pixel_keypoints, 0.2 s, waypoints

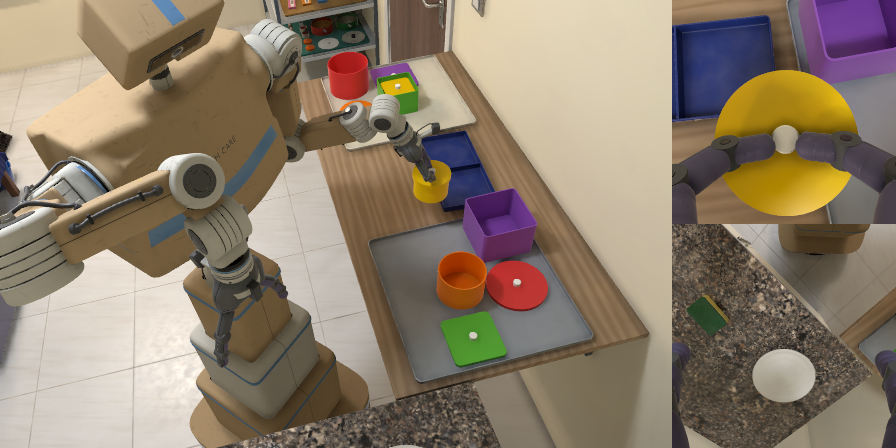R -132 161 922, 9 67 74, 58 -64 51, 126, tips 0 -74 146, 0 74 147. L 246 -133 1469, 57 52 64, 8 74 -67, 12, tips 0 15 130, 0 -13 131. Base. Camera 2095, -9 -67 -74

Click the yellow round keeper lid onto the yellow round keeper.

R401581500 L576395476599447475599438470t500490494i500518488 B500500500
